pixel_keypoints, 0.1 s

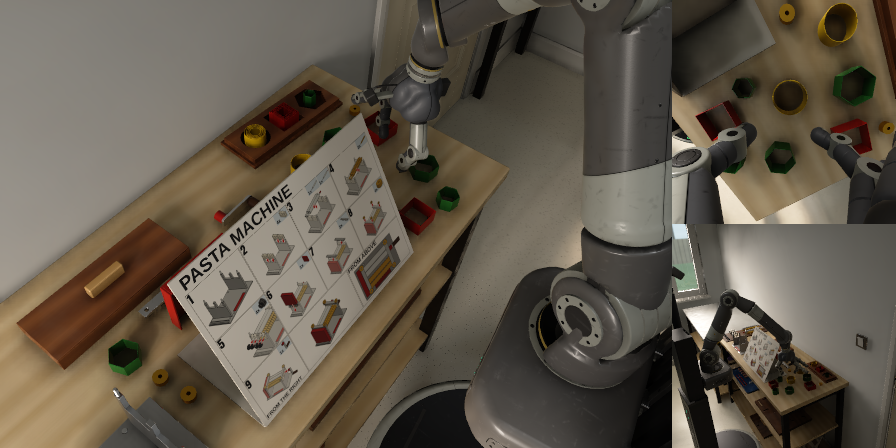R 112 -152 1140, -20 60 78, -36 -78 51, 64, tips 0 -45 176, 30 125 157, 0 43 178, -30 122 159. Base. Camera 915, 5 -61 -79

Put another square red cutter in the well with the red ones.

R587325488583421489557373489t500500500i500500500m500500500r500504496 B500500500
